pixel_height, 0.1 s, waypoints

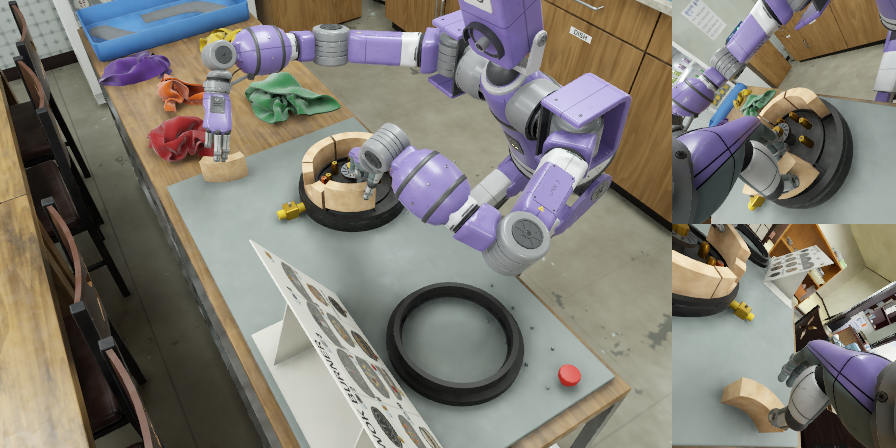R -324 859 1075, -25 97 -3, 15 0 -99, 40, tips 15 20 124, 23 74 125, 6 75 125, -10 40 66. L 23 848 905, -20 98 -4, 15 -1 -99, 19, tips 20 -30 124, 25 -65 125, 11 -63 124, -10 -43 56. Base. Camera 967, -3 73 69, 100 4 0

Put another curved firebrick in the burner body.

R219149108500500500499t500500500i500499500m500500500r500500500 L363191111501504499485t501459479i497519493m494522488r500500500 B500500500
